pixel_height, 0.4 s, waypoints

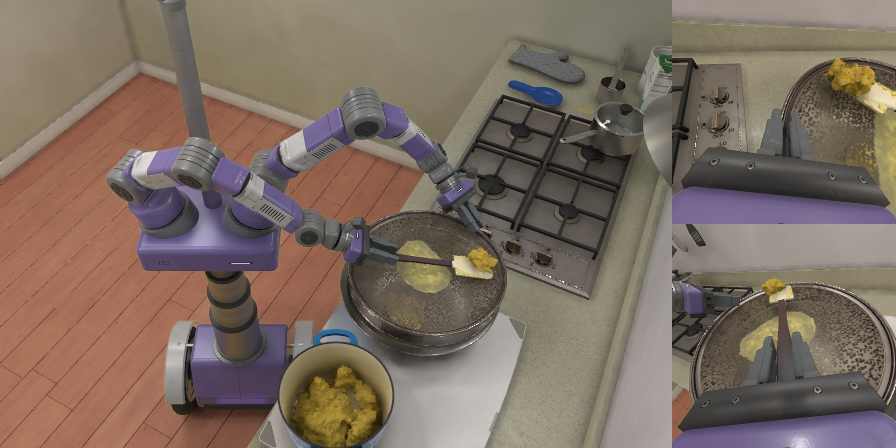R 142 1213 992, 91 40 -3, -4 1 -100, 25. L 382 1262 1130, 56 57 -60, -73 0 -68, 11. Camera 1462, 0 74 67, 100 0 0

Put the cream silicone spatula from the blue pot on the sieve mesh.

R394258218500500499475 L475225201500501501498
